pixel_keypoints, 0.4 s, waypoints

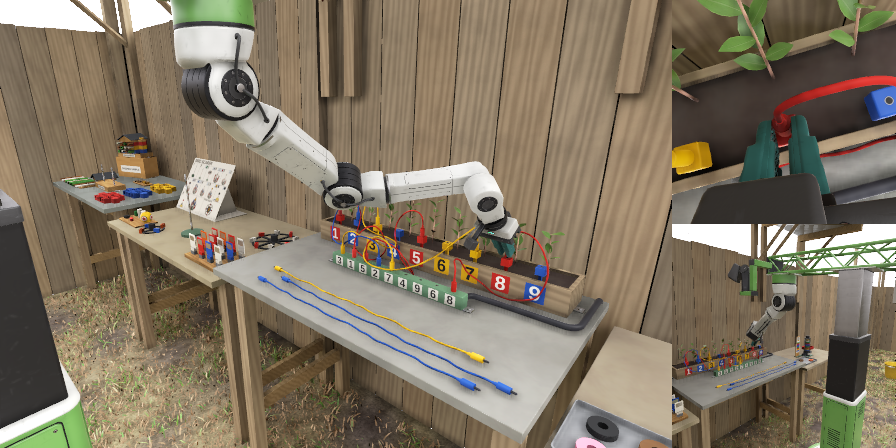R 458 69 1090, 50 62 61, 63 22 -74, 13. Base. Camera 538, -2 -95 -30

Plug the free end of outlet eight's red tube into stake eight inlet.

R655508507662547501669551509
